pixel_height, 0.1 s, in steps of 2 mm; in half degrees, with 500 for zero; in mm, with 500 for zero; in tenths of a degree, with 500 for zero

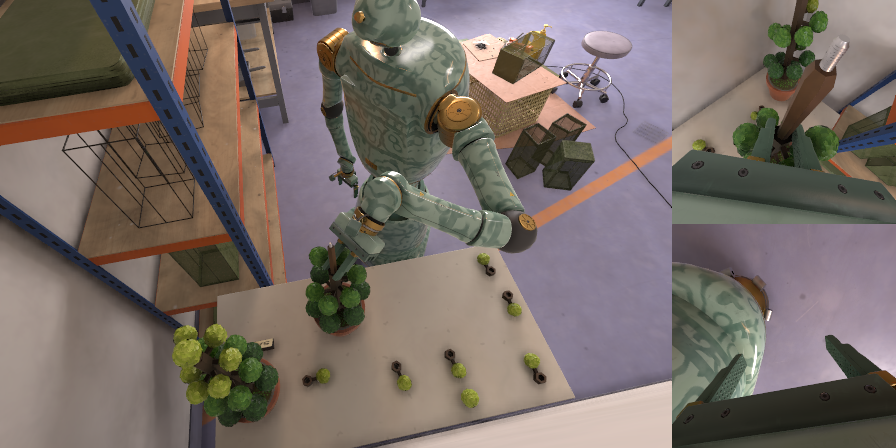R -5 1374 1136, 1 100 -1, -64 1 77, 110. L -40 681 332, -56 67 -48, -66 0 76, 24. Base. Camera 1715, -4 83 55, 100 5 0

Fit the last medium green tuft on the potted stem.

R347188171 L332270516501500499492 B500500500
